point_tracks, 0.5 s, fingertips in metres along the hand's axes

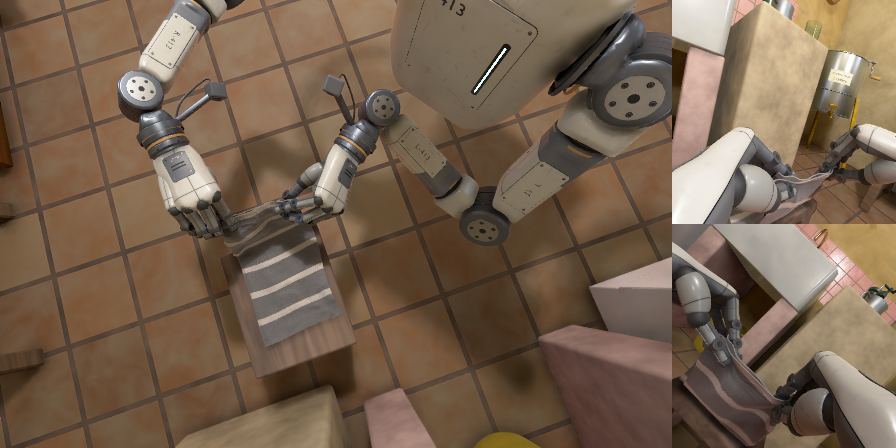R -179 1 576, 22 68 70, 46 56 -69, 0, tips 15 41 125, 22 53 126, 2 46 126, -13 47 121, -28 49 110. L -88 -27 583, -83 38 40, -14 -85 51, 0, tips 15 -39 125, 21 -51 126, 4 -48 126, -12 -47 121, -27 -49 110. Camera 977, -1 -16 -99
0: (188.4, 165.7, 0.492)
1: (224.3, 220.4, 0.583)
2: (227.3, 227.2, 0.569)
3 thumb: (0.015, 0.041, 0.125)
4 index: (0.022, 0.053, 0.126)
5 middle: (0.002, 0.046, 0.126)
6 ring: (-0.013, 0.047, 0.121)
7 little: (-0.028, 0.049, 0.110)
10: (343.3, 175.5, 0.534)
11: (282.0, 201.7, 0.588)
12: (282.7, 211.6, 0.578)
13 thumb: (0.015, -0.039, 0.125)
14 index: (0.021, -0.051, 0.126)
15 middle: (0.004, -0.048, 0.126)
16 ring: (-0.012, -0.047, 0.121)
17 little: (-0.027, -0.049, 0.110)

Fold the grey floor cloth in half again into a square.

0: (203.8, 212.1, 0.454)
1: (230.7, 248.7, 0.561)
2: (235.9, 258.0, 0.551)
3 thumb: (0.019, 0.073, 0.108)
4 index: (0.019, 0.032, 0.117)
5 middle: (0.005, 0.038, 0.121)
10: (356.5, 210.3, 0.514)
11: (289.6, 228.2, 0.566)
12: (292.3, 240.0, 0.562)
13 thumb: (0.019, -0.073, 0.109)
14 index: (0.019, -0.031, 0.117)
15 middle: (0.005, -0.038, 0.120)
16 ring: (-0.012, -0.048, 0.121)
